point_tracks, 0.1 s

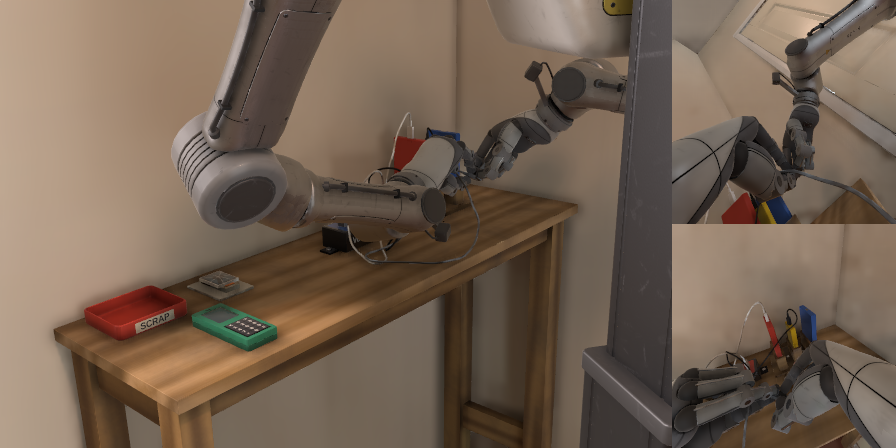R 234 -77 1301, -60 80 -4, -23 -12 97, 0, tips 18 39 122, 19 61 123, 7 47 70, -11 45 62. L 216 -83 1291, 52 14 85, -33 94 4, 0, tips 17 -40 134, 18 -60 135, 7 -48 73, -11 -44 65. Base. Camera 449, -4 -95 -31
0: (518.0, 119.5, 1.306)
1: (478.2, 177.3, 1.292)
2: (473.3, 176.5, 1.311)
3: (0.018, 0.039, 0.122)
4: (0.019, 0.061, 0.123)
5: (0.007, 0.047, 0.070)
6: (-0.011, 0.045, 0.062)
10: (436.1, 157.5, 1.189)
11: (463.5, 178.6, 1.291)
12: (467.6, 167.1, 1.290)
13: (0.017, -0.040, 0.134)
14: (0.018, -0.060, 0.135)
15: (0.007, -0.048, 0.073)
16: (-0.011, -0.044, 0.065)
base: (0.000, 0.000, 0.000)

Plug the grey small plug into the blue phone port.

0: (517.9, 119.7, 1.306)
1: (478.1, 177.4, 1.292)
2: (473.2, 176.6, 1.311)
3: (0.019, 0.049, 0.118)
4: (0.020, 0.053, 0.120)
5: (0.007, 0.048, 0.068)
6: (-0.011, 0.046, 0.060)
10: (436.1, 157.4, 1.189)
11: (462.6, 181.3, 1.291)
12: (468.7, 164.2, 1.290)
13: (0.016, -0.031, 0.134)
14: (0.016, -0.070, 0.135)
15: (0.007, -0.046, 0.078)
16: (-0.011, -0.043, 0.071)
